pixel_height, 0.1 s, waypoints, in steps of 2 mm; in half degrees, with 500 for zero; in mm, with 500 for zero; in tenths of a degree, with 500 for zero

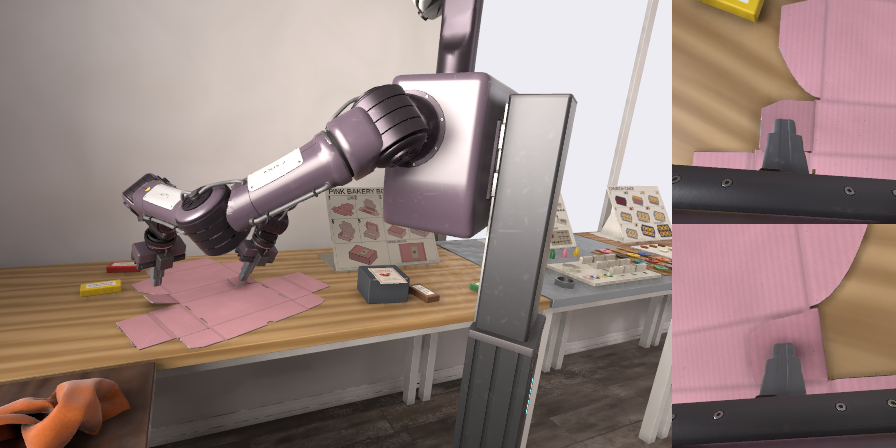R -254 438 1095, -45 88 17, 72 24 65, 0. L -433 391 918, -27 91 33, 71 -5 70, 0. Base. Camera 1261, 1 23 97, 100 -6 0

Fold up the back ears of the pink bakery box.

R243277408500500499501 L139299414499500501500 B500500500
